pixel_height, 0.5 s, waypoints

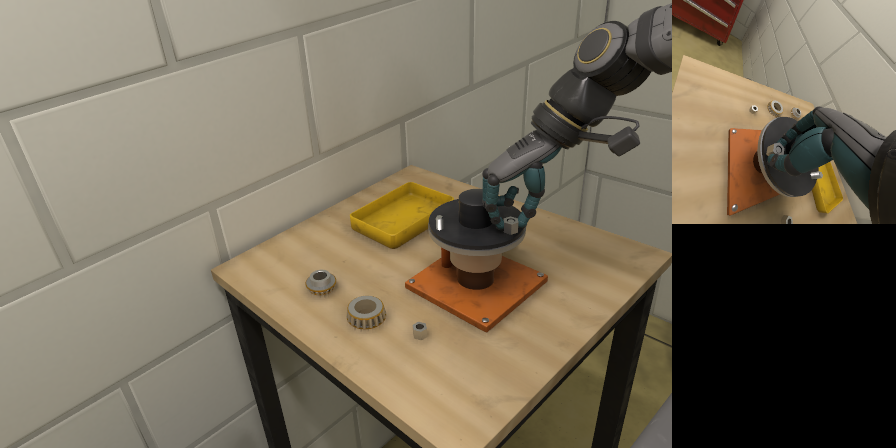R 179 376 593, 1 100 0, -100 1 4, 5, tips 13 26 104, 13 52 105, 6 37 61. Base. Camera 504, -6 51 86, 99 12 0

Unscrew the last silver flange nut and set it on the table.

R507220128500357501495t501514495i502486495m500500494 B500500500
